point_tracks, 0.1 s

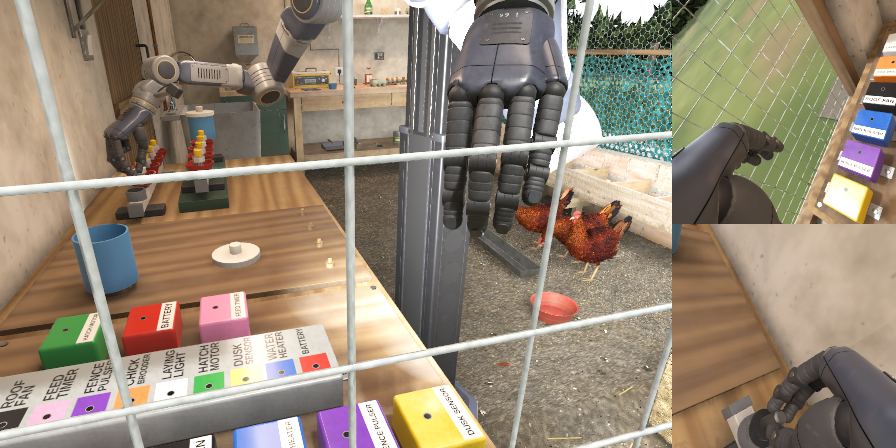R -465 -126 1001, 3 93 37, -66 29 -69, 6, tips 15 36 124, 24 57 125, 6 56 125, -10 41 57, -22 41 52. L 110 -28 357, 3 93 38, 37 -36 86, 96, tips 15 12 123, 21 -106 124, 4 -106 125, -13 -107 122, -28 -104 102. Base. Camera 1221, -2 -93 -38
0: (121.2, 114.5, 0.957)
1: (137.5, 166.8, 1.010)
2: (126.5, 169.1, 0.992)
3: (0.015, 0.036, 0.124)
4: (0.024, 0.057, 0.125)
5: (0.006, 0.056, 0.125)
6: (-0.010, 0.041, 0.057)
7: (-0.022, 0.041, 0.052)
10: (485.3, 28.3, 0.312)
11: (476.8, 170.6, 0.407)
12: (461.0, 212.6, 0.308)
13: (0.015, 0.012, 0.123)
14: (0.021, -0.106, 0.124)
15: (0.004, -0.106, 0.125)
16: (-0.013, -0.107, 0.122)
17: (-0.028, -0.104, 0.102)
base: (0.000, 0.000, 0.000)

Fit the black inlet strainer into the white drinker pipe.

0: (120.5, 117.3, 0.964)
1: (135.1, 169.3, 1.016)
2: (126.5, 171.0, 1.002)
3: (0.016, 0.045, 0.120)
4: (0.023, 0.051, 0.123)
5: (0.006, 0.052, 0.122)
6: (-0.011, 0.042, 0.056)
7: (-0.021, 0.042, 0.051)
10: (485.7, 28.7, 0.312)
11: (477.1, 171.0, 0.407)
12: (461.4, 213.0, 0.308)
